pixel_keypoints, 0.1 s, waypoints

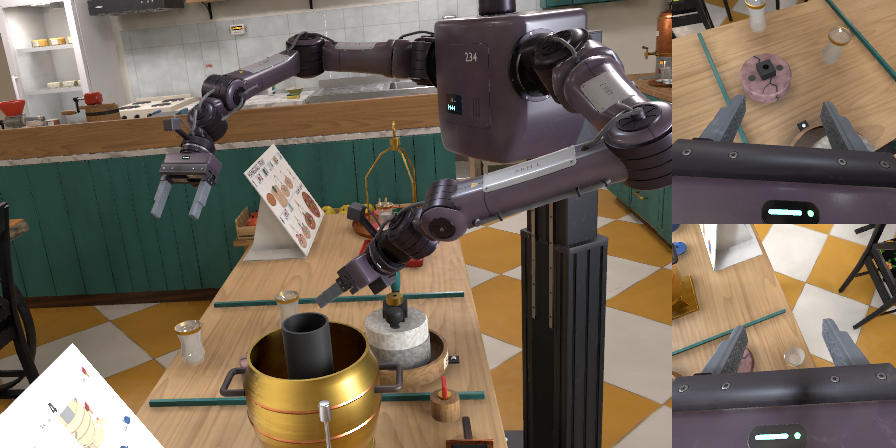R -310 -25 1254, -22 89 -40, -91 -4 41, 80. L 4 118 1155, -57 50 65, 59 -30 75, 80. Base. Camera 651, -10 -95 -30

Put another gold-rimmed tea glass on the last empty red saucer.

R359401501361481500320478500 L517552575498580569464608576 B500500500
